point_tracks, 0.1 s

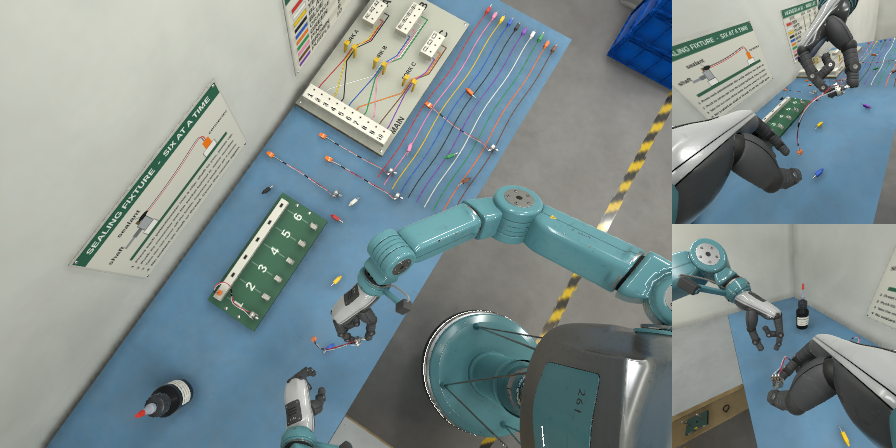R 49 235 878, 26 76 59, -97 23 12, 9, tips 16 30 124, 15 63 125, 6 44 63. L -42 341 904, 31 2 95, 48 86 -17, 14, tips 15 -27 124, 15 -67 126, 6 -43 74. Base. Camera 1139, 0 -20 -98
0: (344.6, 298.0, 0.807)
1: (365.2, 334.6, 0.877)
2: (351.8, 337.3, 0.880)
3: (0.016, 0.030, 0.124)
4: (0.015, 0.063, 0.125)
5: (0.006, 0.044, 0.063)
10: (292.7, 403.4, 0.790)
11: (319.1, 389.2, 0.901)
12: (311.8, 374.6, 0.907)
13: (0.015, -0.027, 0.124)
14: (0.015, -0.067, 0.126)
15: (0.006, -0.043, 0.074)
base: (0.000, 0.000, 0.000)

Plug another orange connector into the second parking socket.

0: (348.3, 297.4, 0.801)
1: (369.2, 339.9, 0.857)
2: (359.8, 342.7, 0.858)
3: (0.017, 0.036, 0.123)
4: (0.017, 0.056, 0.123)
5: (0.006, 0.045, 0.064)
10: (292.8, 403.2, 0.792)
11: (319.2, 389.1, 0.903)
12: (311.8, 374.4, 0.909)
14: (0.015, -0.067, 0.125)
